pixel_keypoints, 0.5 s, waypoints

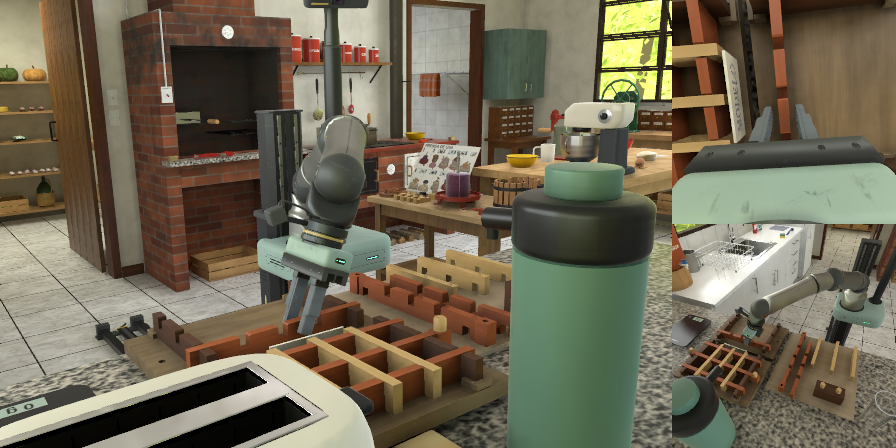R -56 146 902, -28 96 -1, -59 -16 79, 32. Base. Camera 395, -3 -98 -22

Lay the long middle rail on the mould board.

R500454532496572529470564517 B500500500
